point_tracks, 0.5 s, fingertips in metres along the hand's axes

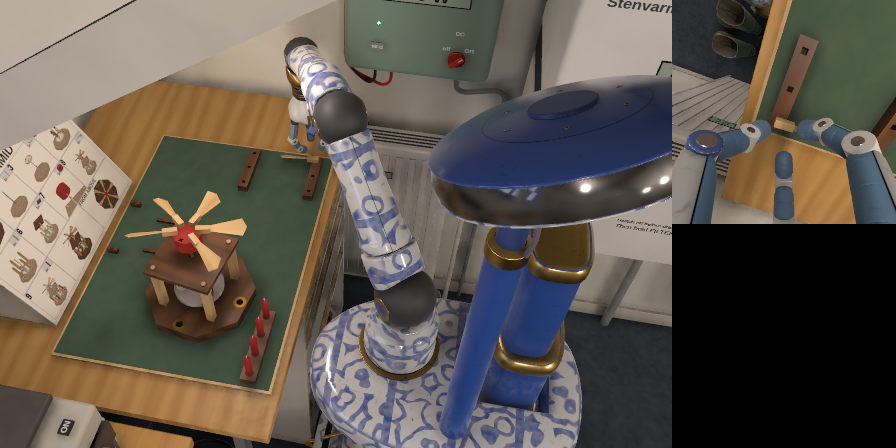R -58 -193 1666, 6 65 76, -93 -24 28, 29, tips 0 -23 147, 20 11 147, -20 11 147. Base. Camera 2062, 0 -64 -77
0: (306.2, 102.4, 1.575)
1: (320.4, 144.1, 1.659)
2: (301.3, 139.8, 1.673)
3 thumb: (0.000, -0.023, 0.147)
4 index: (0.020, 0.011, 0.147)
5 middle: (-0.020, 0.011, 0.147)
base: (0.000, 0.000, 0.000)

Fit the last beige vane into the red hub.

0: (311.0, 109.0, 1.612)
1: (325.5, 148.0, 1.698)
2: (305.6, 146.4, 1.707)
